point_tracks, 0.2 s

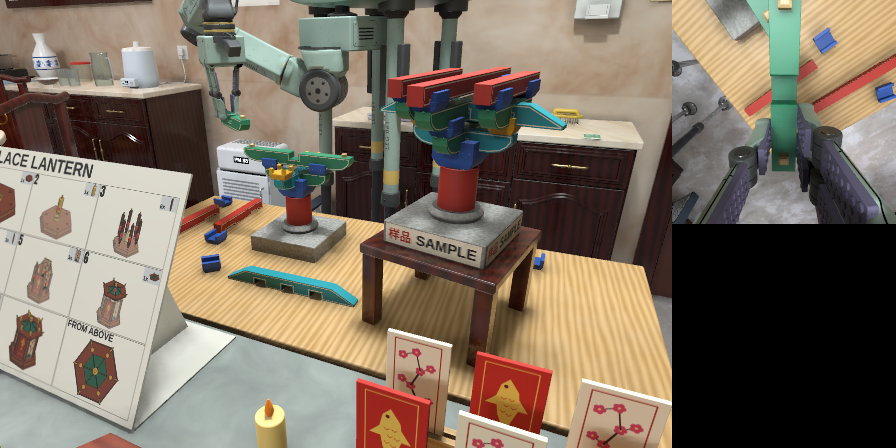R -234 -247 992, 1 92 39, -86 21 -47, 19. Base. Camera 421, -2 -92 -39
0: (220.5, 49.0, 0.944)
1: (235.2, 107.7, 1.001)
2: (217.7, 109.4, 0.982)
base: (0.000, 0.000, 0.000)

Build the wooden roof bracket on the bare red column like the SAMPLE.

0: (238.9, 44.8, 0.926)
1: (250.9, 104.7, 0.983)
2: (238.3, 106.4, 0.965)
